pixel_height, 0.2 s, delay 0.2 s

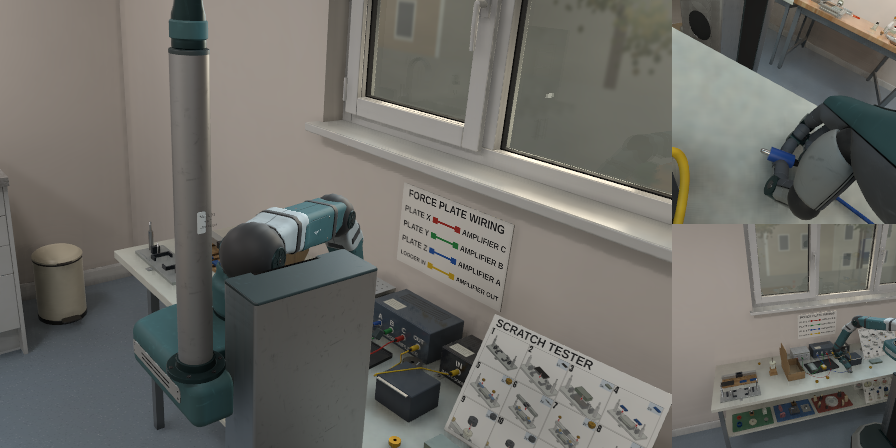R 67 1012 1417, 24 94 -25, -76 2 -65, 1, tips 18 35 105, 18 58 107, 6 44 65. Base. Camera 1012, 2 36 93, 100 -6 0

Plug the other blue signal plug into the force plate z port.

R341382040503511488499t500502499i500497499m500501498 B500500500
